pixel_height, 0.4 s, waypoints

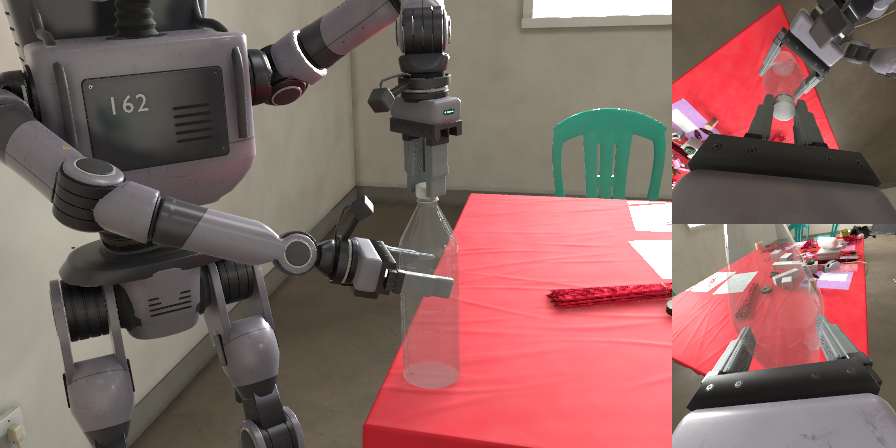R 124 416 968, 96 26 14, 15 -1 -99, 86. L 114 279 967, 1 100 -1, -56 2 83, 31. Camera 583, -1 32 95, 100 5 0

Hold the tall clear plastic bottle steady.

R433274166501501501498 L425184303500400501490
